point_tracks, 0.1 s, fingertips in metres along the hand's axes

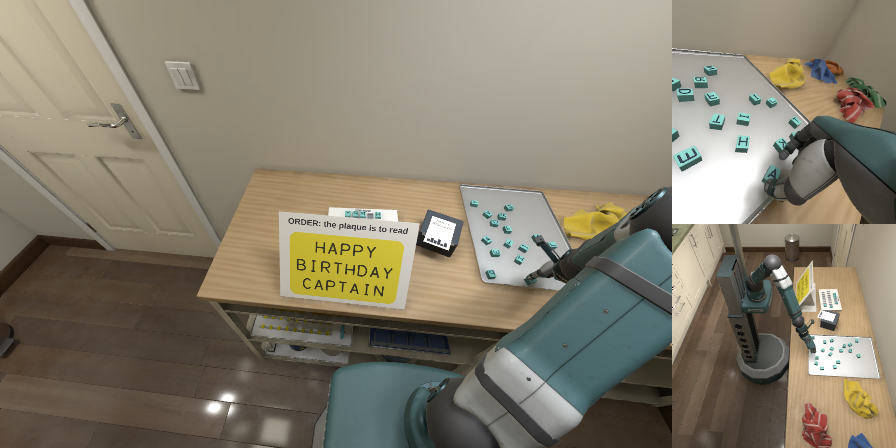R 591 148 785, -17 44 88, 95 -16 26, 20, tips 15 23 124, 15 71 125, 6 43 74. Base. Camera 747, 0 -64 -77
0: (576.5, 260.8, 0.679)
1: (531.9, 275.2, 0.780)
2: (542.1, 272.4, 0.790)
3 thumb: (0.015, 0.023, 0.124)
4 index: (0.015, 0.071, 0.125)
5 middle: (0.006, 0.043, 0.074)
base: (0.000, 0.000, 0.000)

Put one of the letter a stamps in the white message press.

0: (575.0, 262.2, 0.682)
1: (530.7, 276.3, 0.783)
2: (540.8, 273.5, 0.793)
5 middle: (0.006, 0.043, 0.073)
